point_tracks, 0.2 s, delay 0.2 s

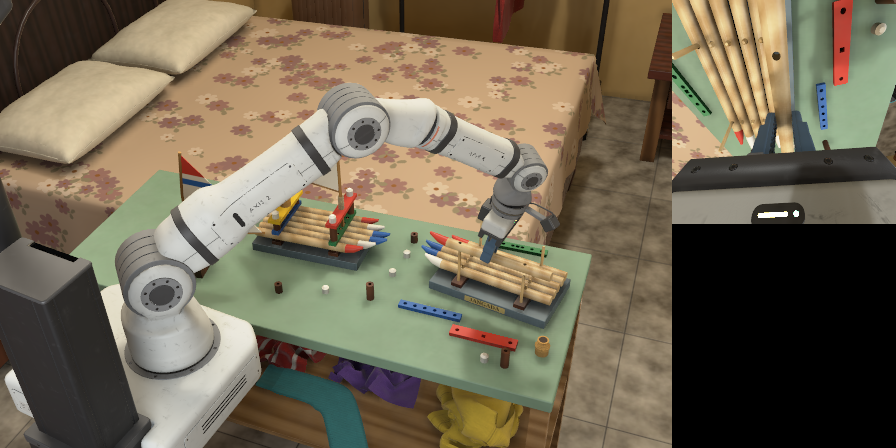R 308 57 1616, -15 71 69, -54 52 -66, 19. Camera 1154, -6 -80 -59
0: (505.9, 208.1, 1.533)
1: (492.3, 246.2, 1.629)
2: (484.3, 256.8, 1.603)

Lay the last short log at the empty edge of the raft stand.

0: (505.5, 211.6, 1.537)
1: (490.0, 251.9, 1.626)
2: (486.0, 257.4, 1.613)
